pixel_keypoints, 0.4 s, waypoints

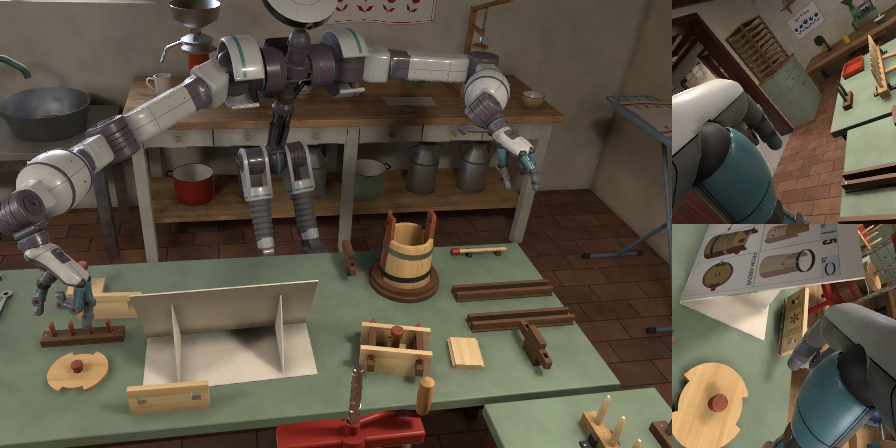R -621 206 1362, -22 94 25, 97 25 -8, 64, tips 21 1 153, 21 116 155, 8 54 93. L 535 -115 1736, 23 94 24, -53 -9 85, 55, tips 22 -6 153, 21 -109 155, 9 -54 93. Base. Camera 1121, 5 -84 -54

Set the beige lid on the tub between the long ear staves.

R237580514217645513245658514t500508500i501490500m500500500 L676379500674439498692440502t500500500i500500500m500500500 B500500500
